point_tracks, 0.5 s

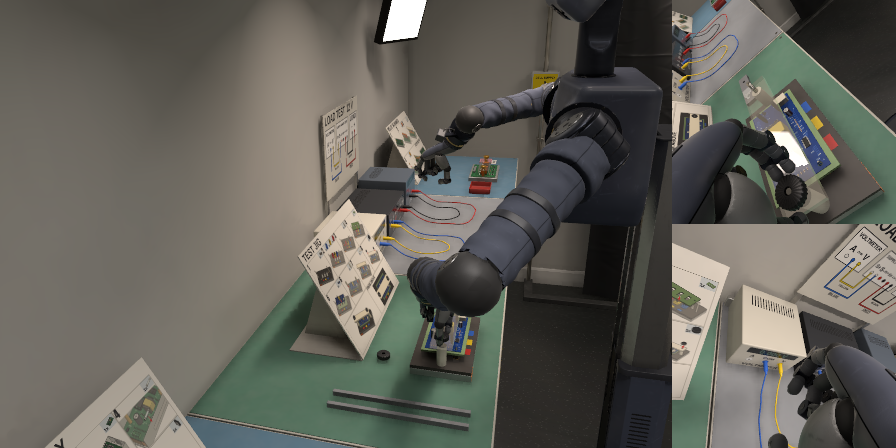R 280 -116 1677, 4 93 36, -69 -23 68, 24, tips 16 20 106, 16 74 107, 6 43 74, -10 40 66, -21 39 59. L 239 248 1310, 6 93 35, -34 35 -87, 37, tips 15 -21 124, 23 -72 125, 7 -72 126, -10 -40 66, -22 -39 59. Base. Camera 822, -5 -93 -36
0: (432.8, 141.9, 1.633)
1: (438.2, 184.2, 1.662)
2: (425.9, 181.4, 1.691)
3: (0.016, 0.020, 0.106)
4: (0.016, 0.074, 0.107)
5: (0.006, 0.043, 0.074)
6: (-0.010, 0.040, 0.066)
7: (-0.021, 0.039, 0.059)
10: (441.3, 285.3, 1.268)
11: (438.5, 339.6, 1.285)
12: (443.2, 326.7, 1.335)
13: (0.015, -0.021, 0.124)
14: (0.023, -0.072, 0.125)
15: (0.007, -0.072, 0.126)
16: (-0.010, -0.040, 0.066)
17: (-0.022, -0.039, 0.059)
base: (0.000, 0.000, 0.000)

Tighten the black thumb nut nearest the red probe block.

0: (432.8, 141.8, 1.633)
1: (438.3, 184.1, 1.661)
2: (426.0, 181.2, 1.691)
7: (-0.021, 0.040, 0.059)
10: (442.8, 285.2, 1.268)
11: (450.3, 338.4, 1.288)
12: (433.9, 327.4, 1.334)
17: (-0.022, -0.039, 0.058)
